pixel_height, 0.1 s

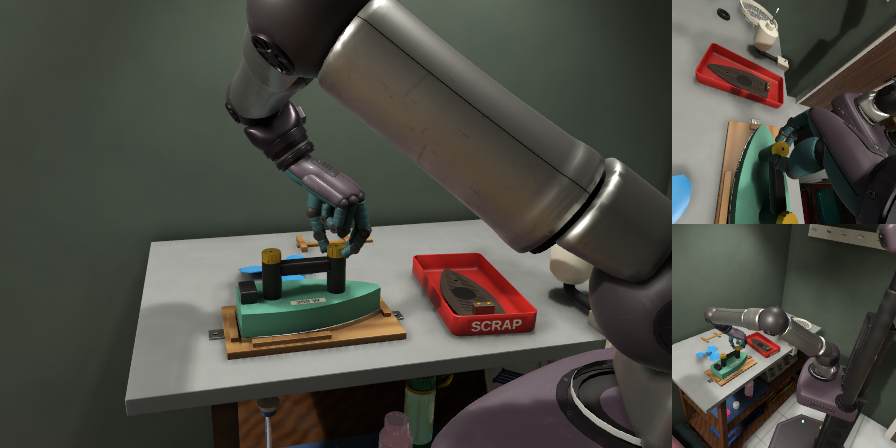R 5 300 785, 0 100 1, 97 0 -24, 17, tips 17 30 124, 24 61 125, 5 63 125, -10 43 55, -22 42 51. Base. Camera 426, 0 32 95, 100 -1 0

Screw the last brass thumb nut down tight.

R335245126499543500487i500501500m500500500r500500500l501499500
